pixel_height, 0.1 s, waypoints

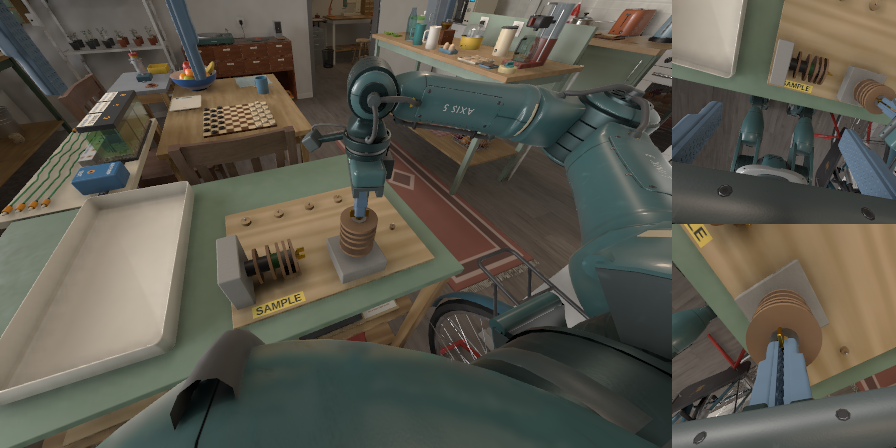R 46 305 331, 0 100 1, -5 -1 100, 3. L -196 59 254, 0 100 0, 93 0 37, 110. Base. Head -22 46. Camera 482, 0 72 69, 100 0 0

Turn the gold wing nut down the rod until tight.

R359209174500520500497 B500500500 E500500
